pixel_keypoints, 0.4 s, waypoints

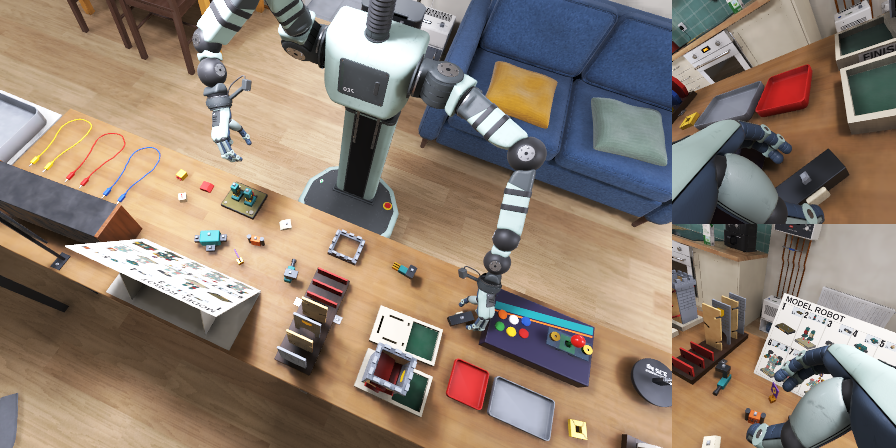R -250 -198 1017, 49 57 67, -38 82 -42, 45, tips 13 10 104, 20 68 105, 5 68 105, -8 34 55. L 391 274 1139, -36 48 80, -24 -88 41, 55, tips 13 -6 104, 20 -73 105, 5 -73 105, -8 -34 55. Base. Camera 1154, 6 -45 -89

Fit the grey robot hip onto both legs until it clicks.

R375338500413373502399404498t500500500m500500500r500500500 L650620519619618519629659516t500501500i500499500m500499500r500500500 B500500500
